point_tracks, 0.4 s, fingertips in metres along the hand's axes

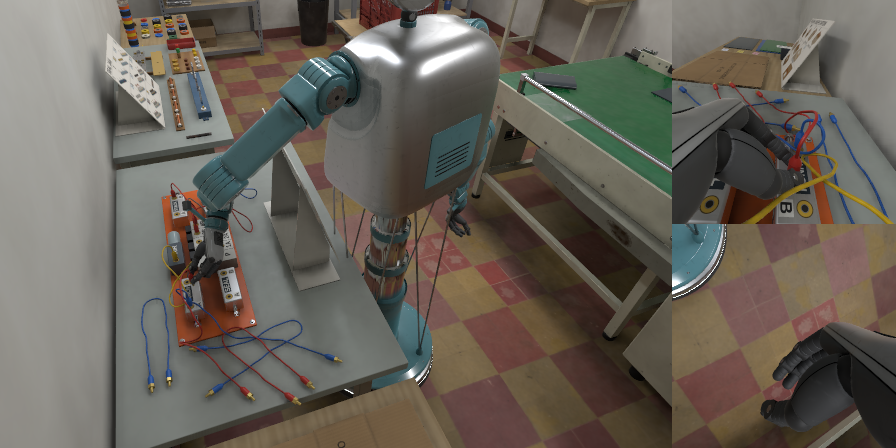R 503 35 1760, 59 79 18, -38 7 92, 25, tips 15 27 124, 21 67 125, 4 67 126. L -379 141 1196, -59 80 9, -62 -52 59, 3, tips 14 -33 125, 16 -57 126, 6 -45 63. Base. Camera 1795, 2 -75 -67
0: (446.9, 207.6, 1.738)
1: (467.2, 231.7, 1.739)
2: (459.8, 232.3, 1.781)
3 thumb: (0.015, 0.027, 0.124)
4 index: (0.021, 0.067, 0.125)
5 middle: (0.004, 0.067, 0.126)
10: (218.0, 240.0, 1.185)
11: (190.7, 273.6, 1.203)
12: (194.4, 278.6, 1.189)
13 thumb: (0.014, -0.033, 0.125)
14 index: (0.016, -0.057, 0.126)
15 middle: (0.006, -0.045, 0.063)
base: (0.000, 0.000, 0.000)

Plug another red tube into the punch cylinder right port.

0: (446.9, 207.6, 1.738)
1: (467.3, 231.7, 1.739)
2: (459.8, 232.3, 1.781)
5 middle: (0.004, 0.067, 0.125)
10: (211.1, 235.7, 1.197)
11: (184.3, 269.2, 1.214)
12: (187.4, 273.6, 1.202)
13 thumb: (0.017, -0.044, 0.122)
14 index: (0.018, -0.045, 0.122)
15 middle: (0.006, -0.045, 0.064)
